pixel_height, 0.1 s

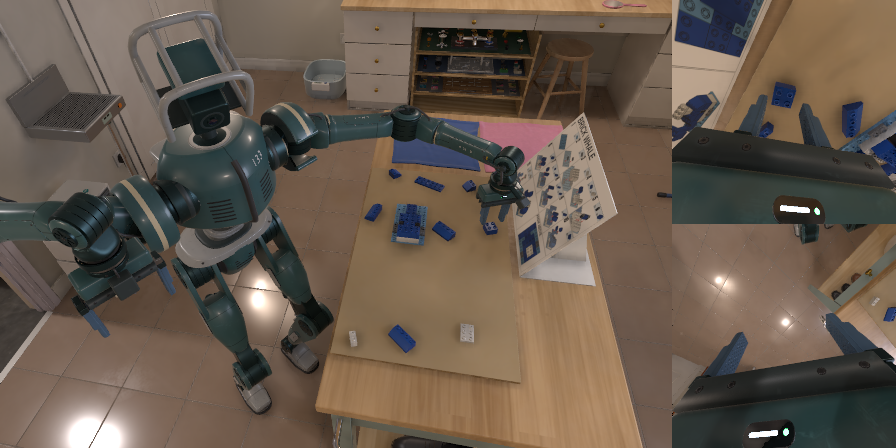R -370 630 439, 0 100 0, 74 0 68, 110. L 403 948 933, -1 100 1, -98 -1 -17, 46. Base. Camera 1008, -4 71 70, 100 5 0

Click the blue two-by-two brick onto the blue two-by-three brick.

R136306378 L491218058500500500500 B500500500
